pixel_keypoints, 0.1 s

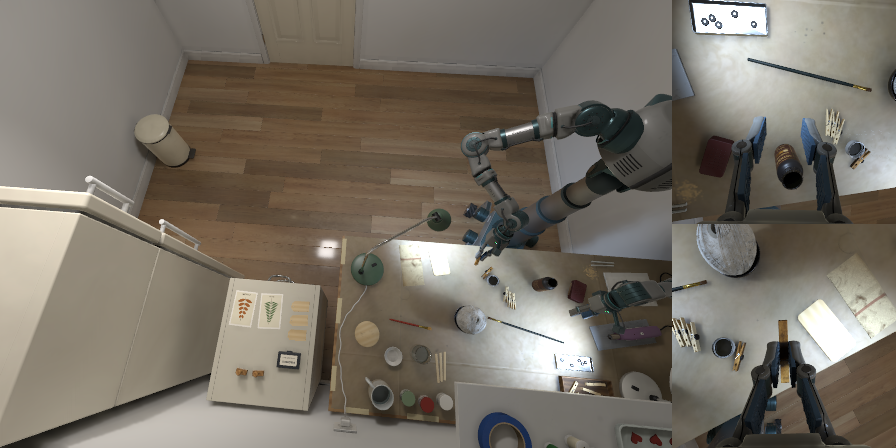R 605 133 1253, -25 66 71, -86 -48 15, 9. L 950 350 1170, -15 55 82, -98 -18 -7, 40. Base. Camera 2181, -2 -33 -95

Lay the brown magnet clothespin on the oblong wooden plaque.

R655519511639548511636544510 L763620509730634508744634511 B500500500
